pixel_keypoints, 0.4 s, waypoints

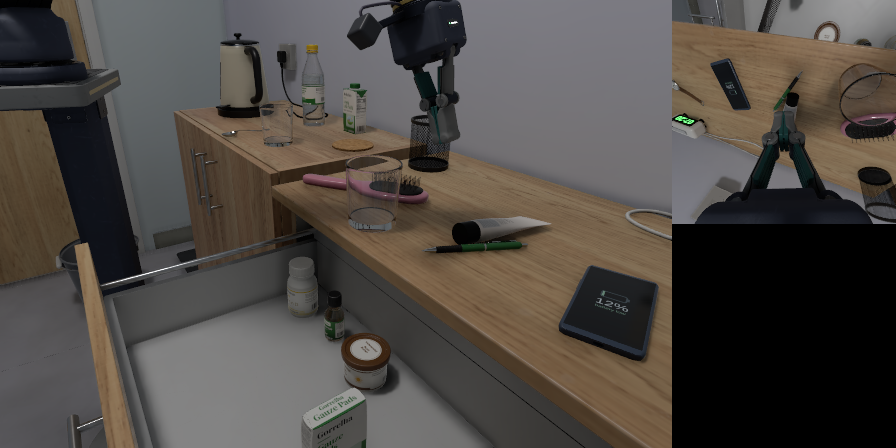R 128 -110 510, 25 94 22, -62 -2 79, 0. Camera 1069, 0 -91 -42

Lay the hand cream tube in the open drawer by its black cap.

R611317607637459565605455627
